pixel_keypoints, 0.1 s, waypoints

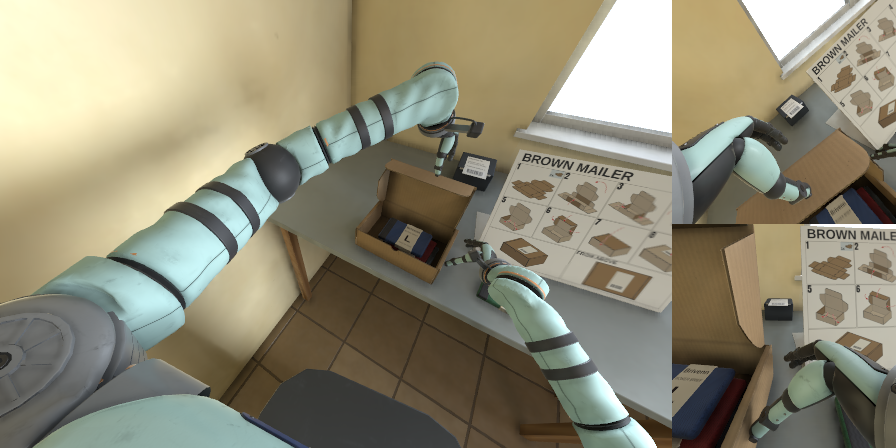R 328 77 640, -43 8 90, 76 -51 41, 81, tips 12 -10 103, 18 89 104, 3 89 106. L 247 -139 549, 16 73 67, -57 62 -54, 57, tips 13 -5 104, 18 -74 105, 3 -74 105. Base. Head 21 44. Camera 606, -3 -65 -76

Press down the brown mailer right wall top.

R671538478612553482632521482t500499500i500499500m500500500 L614327500599422496611396503t500500500i500500500m500500500 B500500500 E501500
